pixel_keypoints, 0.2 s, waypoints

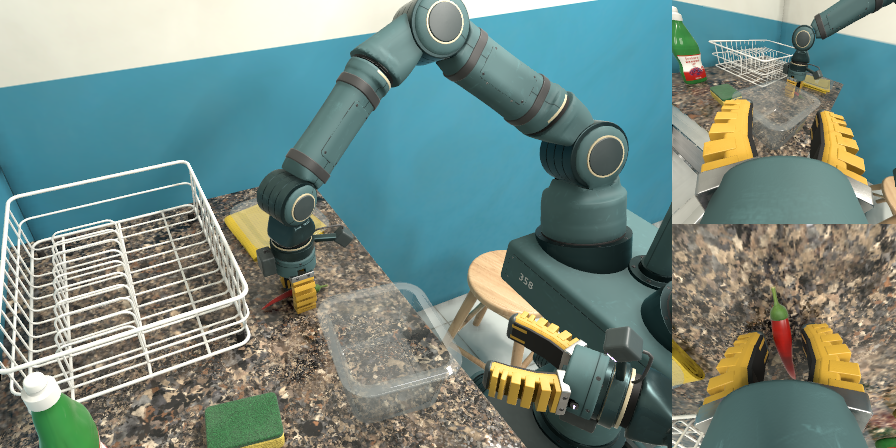R -65 116 856, 3 79 62, 41 55 -73, 37. L 194 144 570, -83 -27 49, 56 -50 66, 59. Camera 620, 0 -80 -60

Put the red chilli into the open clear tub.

R455519500455585498466615502 L786757500679657498659722503
